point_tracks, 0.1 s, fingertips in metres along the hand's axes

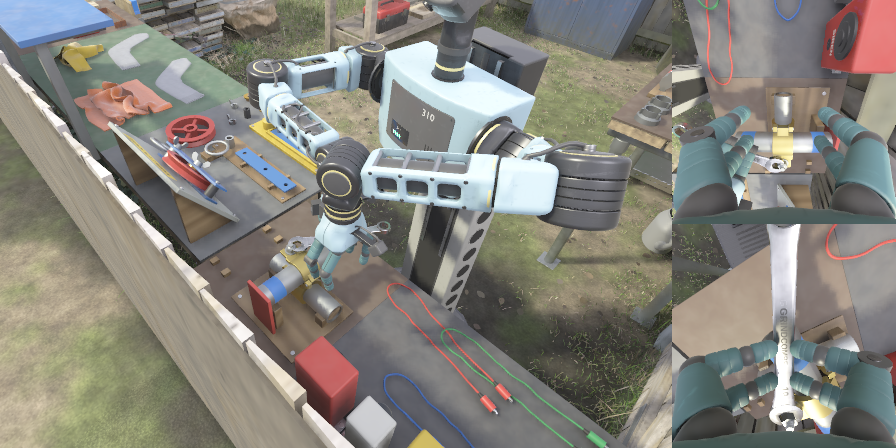R -2 34 922, -3 71 71, 29 68 -67, 9, tips 19 -13 108, 19 13 108, -19 13 108, -19 -13 108. L 7 75 755, -2 70 72, -72 48 -49, 70, tips 18 43 131, 19 -43 132, -19 -43 131, -19 43 132. Base. Camera 809, 2 -70 -72
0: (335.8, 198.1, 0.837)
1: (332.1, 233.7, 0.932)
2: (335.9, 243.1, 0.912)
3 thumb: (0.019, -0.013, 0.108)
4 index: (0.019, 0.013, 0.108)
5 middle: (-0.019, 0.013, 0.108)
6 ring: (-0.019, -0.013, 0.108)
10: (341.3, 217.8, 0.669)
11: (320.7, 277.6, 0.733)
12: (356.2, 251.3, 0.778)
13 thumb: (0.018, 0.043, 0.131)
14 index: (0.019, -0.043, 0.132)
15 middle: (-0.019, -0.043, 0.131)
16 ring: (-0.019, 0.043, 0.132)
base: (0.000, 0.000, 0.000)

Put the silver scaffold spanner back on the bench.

0: (344.2, 193.7, 0.846)
1: (340.4, 230.8, 0.938)
2: (343.0, 237.1, 0.924)
3 thumb: (0.019, -0.003, 0.100)
4 index: (0.019, -0.001, 0.098)
5 middle: (-0.019, -0.002, 0.096)
6 ring: (-0.019, 0.001, 0.097)
10: (341.7, 217.6, 0.669)
11: (321.0, 277.6, 0.733)
12: (356.6, 251.2, 0.778)
13 thumb: (0.018, 0.044, 0.131)
15 middle: (-0.019, -0.044, 0.131)
16 ring: (-0.019, 0.044, 0.131)
